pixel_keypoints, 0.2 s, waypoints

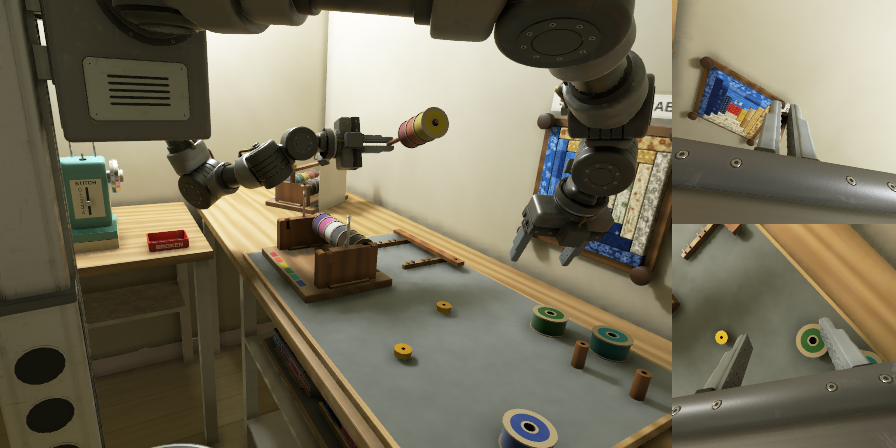R 352 54 714, -5 66 75, 100 9 -2, 76. L 118 -184 959, 95 -5 29, -6 -100 2, 9. Base. Camera 1206, 4 -95 -31

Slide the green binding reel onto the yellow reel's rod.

R737514525682583516740594501 L501379502550373500550386500 B500500500
